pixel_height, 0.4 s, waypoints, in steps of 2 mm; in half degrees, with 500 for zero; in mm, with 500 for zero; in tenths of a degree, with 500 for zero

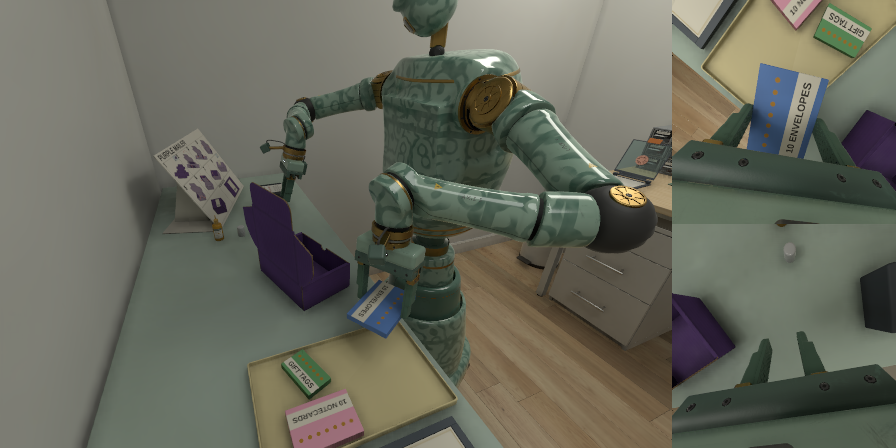R -162 377 922, -25 96 -8, -33 0 94, 35. L 83 396 452, -6 99 -10, -80 1 61, 80. Base. Camera 1314, 0 46 89, 100 1 0

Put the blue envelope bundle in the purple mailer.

R285194468 L338263458500526501496 B500500500
